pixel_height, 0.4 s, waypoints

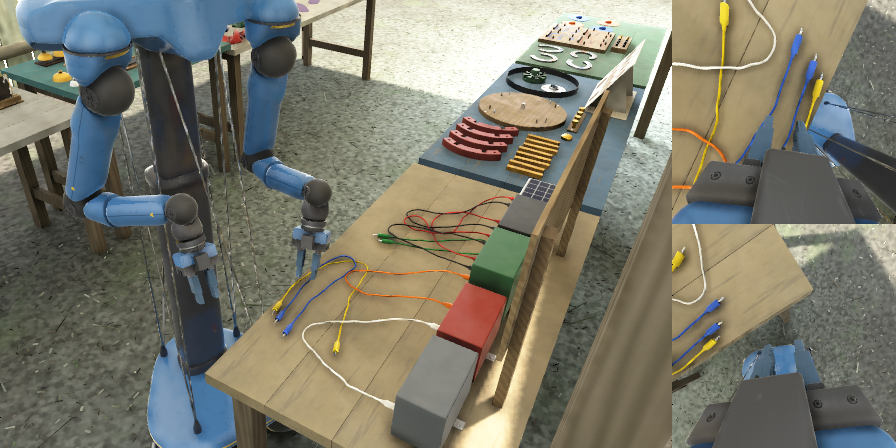R -283 961 1062, 25 91 -32, -79 -1 -62, 30. L -45 1005 1209, -11 91 -40, -97 0 26, 30. Base. Camera 1079, 2 57 82, 100 -4 0

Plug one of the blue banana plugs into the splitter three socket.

R205295117500500500500 L305273074501500500500 B519447420
